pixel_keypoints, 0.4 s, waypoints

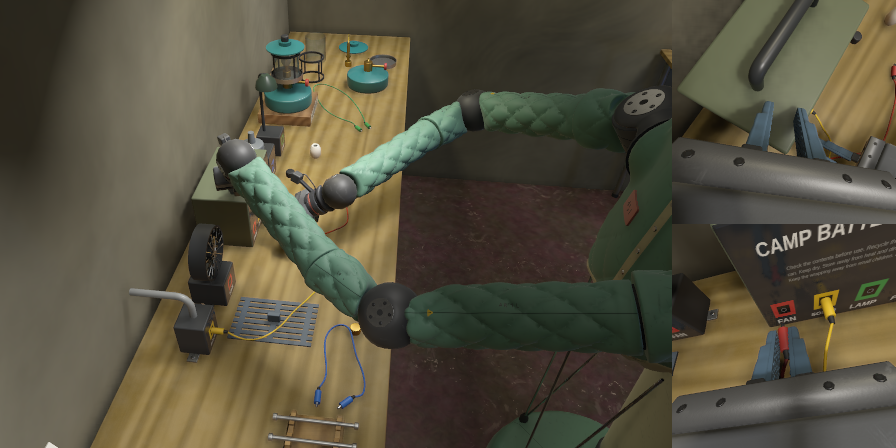R -161 -2 1492, -82 38 44, 10 -65 75, 12. L -248 -91 1433, -14 25 96, 97 -15 18, 26. Base. Camera 1037, 0 -76 -65

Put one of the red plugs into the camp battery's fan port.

R469475508433505511434498505 L403429508414451508393455507 B500501500
